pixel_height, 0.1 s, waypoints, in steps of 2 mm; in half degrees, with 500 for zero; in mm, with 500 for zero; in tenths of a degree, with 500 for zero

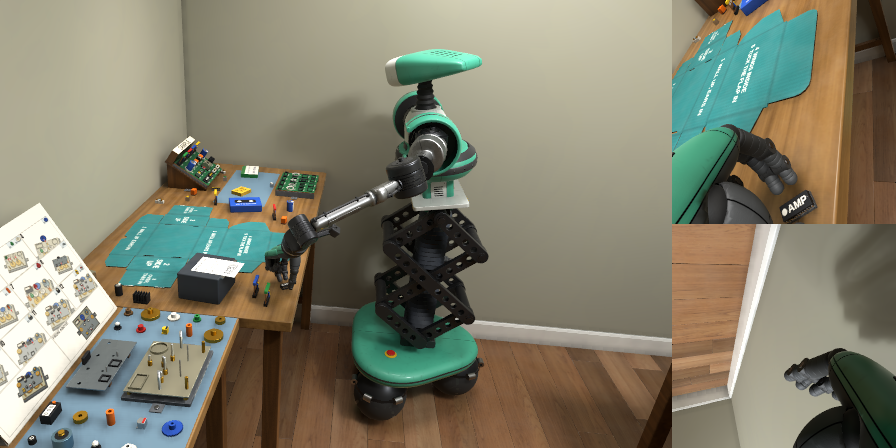R 609 1094 2085, 93 1 -36, 23 75 62, 96, tips 15 -12 123, 21 106 124, 4 106 125, -13 107 122, -28 104 102. L -80 723 1231, 1 100 0, 52 0 -85, 32, tips 15 -23 124, 24 -70 125, 7 -70 125, -10 -40 66, -22 -39 60. Base. Camera 1546, 3 41 91, 100 -7 0

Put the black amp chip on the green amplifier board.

R452265226t500500500i500500500m500500500r500500500l500500500 L285282408500499500499t500500500i500500500m500500500r499500500l500500500 B500500500
